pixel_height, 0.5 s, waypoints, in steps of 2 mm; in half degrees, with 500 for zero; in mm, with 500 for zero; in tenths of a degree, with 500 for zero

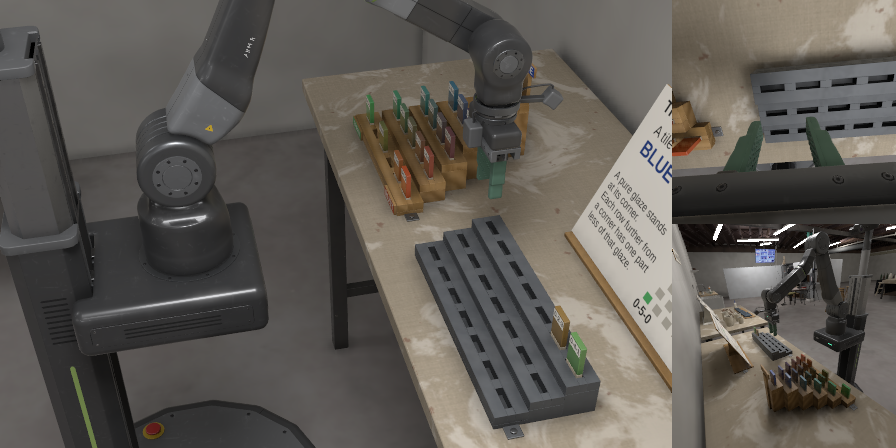R 222 813 1207, 0 100 1, 20 1 -98, 45. Base. Camera 1802, -2 59 80, 100 3 0

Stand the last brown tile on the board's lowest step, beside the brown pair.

R546250498499500500500 B500500500
